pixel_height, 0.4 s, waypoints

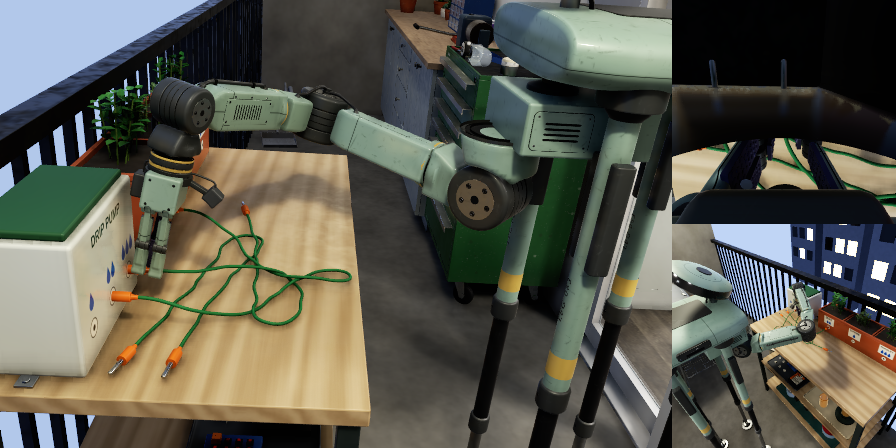R -255 474 870, -21 97 -13, -2 13 99, 18. Base. Camera 539, 3 41 91, 100 -7 0

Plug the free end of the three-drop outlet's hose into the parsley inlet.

R150260065500500500513
